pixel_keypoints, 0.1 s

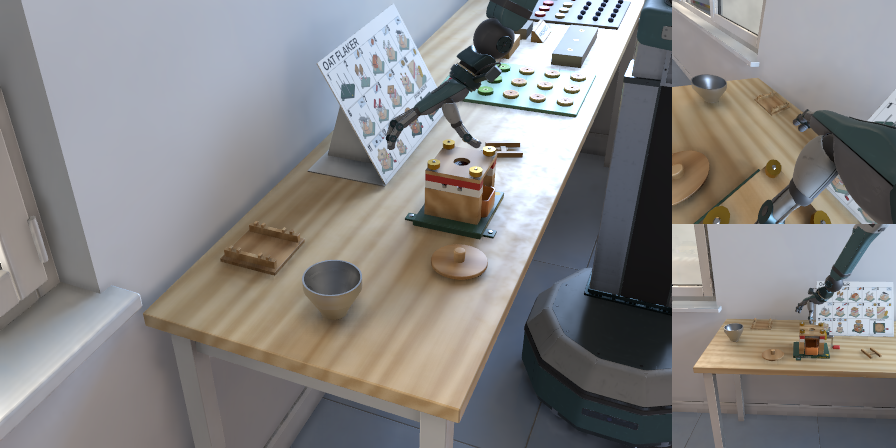R 188 -141 1479, 3 98 21, -100 1 10, 96, tips 14 -34 108, 21 128 108, 4 128 110. Base. Camera 849, -5 -84 -54

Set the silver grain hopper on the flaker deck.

Rt501498498i500502499m500503498
